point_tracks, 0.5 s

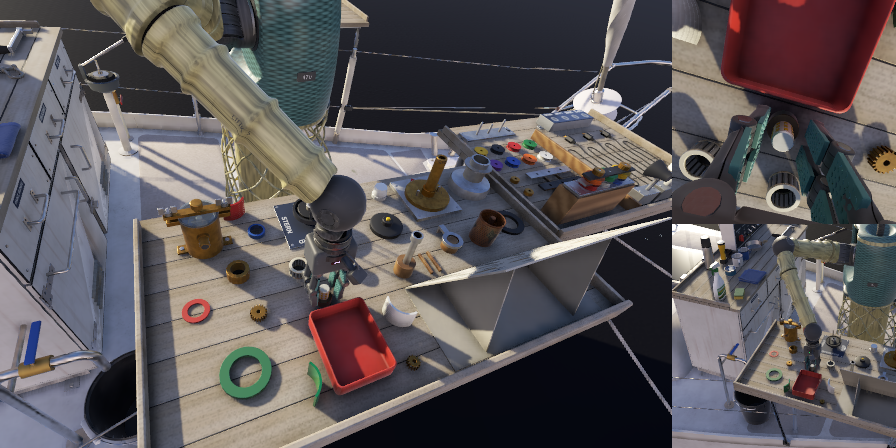R -24 128 695, -12 69 71, -92 19 -34, 40. Base. Camera 629, 12 -69 -71
0: (329.4, 248.5, 0.610)
1: (336.6, 283.0, 0.705)
2: (308.7, 290.7, 0.685)
base: (0.000, 0.000, 0.000)

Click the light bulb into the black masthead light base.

0: (329.4, 247.8, 0.610)
1: (327.5, 284.9, 0.699)
2: (318.2, 287.4, 0.692)
